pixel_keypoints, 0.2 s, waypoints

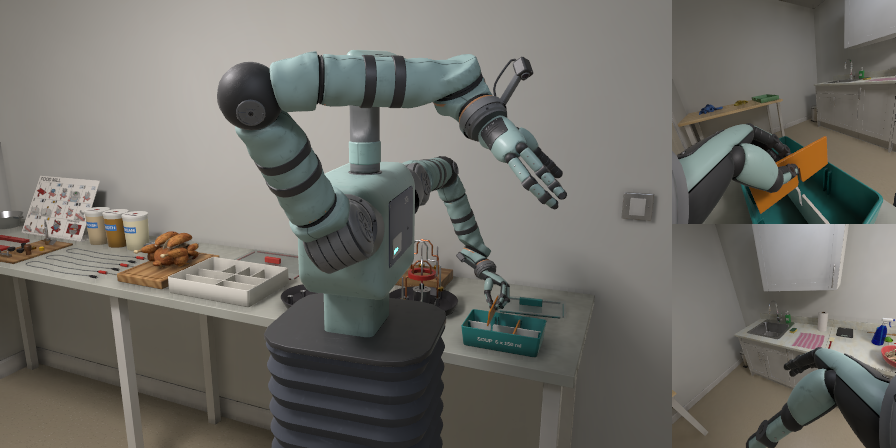R 276 -52 758, 74 67 0, -32 36 -88, 81, tips 13 -10 103, 18 89 104, 3 90 105. L 442 231 1695, -28 88 -39, -76 5 65, 0, tips 17 -38 102, 20 -52 104, 4 -46 101. Base. Camera 1633, -2 -97 -25

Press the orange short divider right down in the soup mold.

R647342499717421499717456499 L660565503652622500658623500t499488494i500503498m499506497 B500500500
